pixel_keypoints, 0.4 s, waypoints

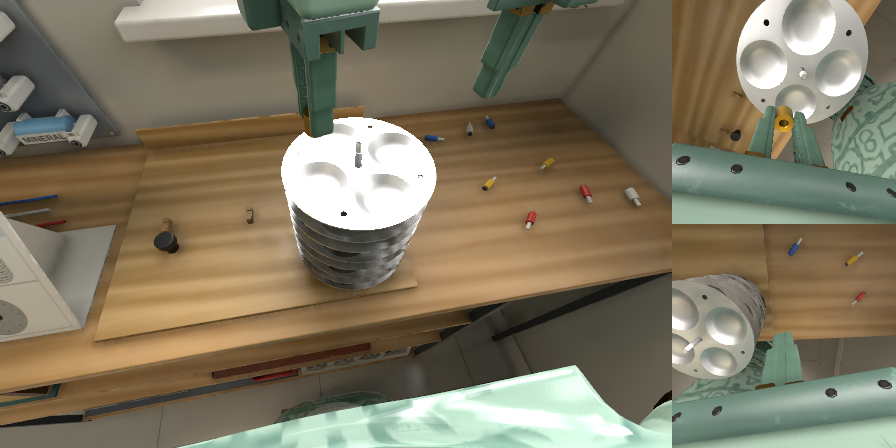R 158 -146 281, 0 55 83, 94 -28 19, 0. L -19 -103 253, -1 55 84, 40 77 -50, 20. Base. Camera 439, 0 -55 -84

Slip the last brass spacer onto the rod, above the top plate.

R738089501642290499661284502 L551082452536322481523295464 B500500500
